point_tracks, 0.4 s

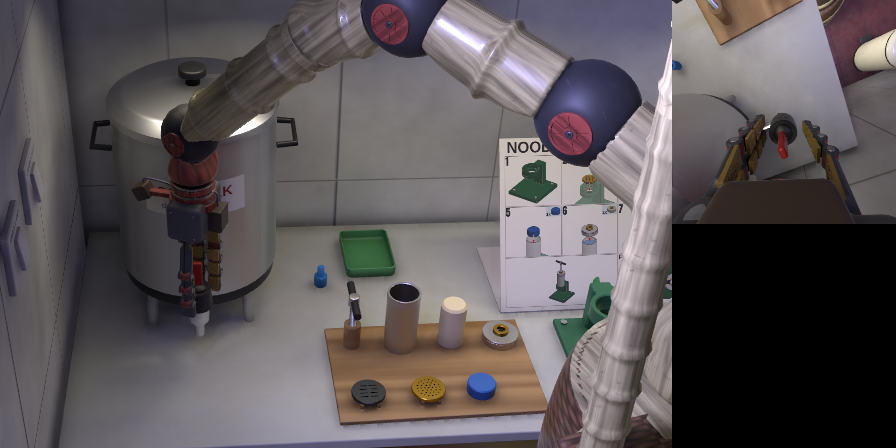R -210 102 1648, -4 82 57, -26 54 -80, 60. Camera 1199, 4 -82 -57
0: (194.0, 225.4, 1.580)
1: (206.2, 274.9, 1.680)
2: (187.1, 305.9, 1.617)

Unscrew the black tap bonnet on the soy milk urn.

0: (194.1, 225.7, 1.581)
1: (201.4, 283.3, 1.663)
2: (192.7, 297.5, 1.634)
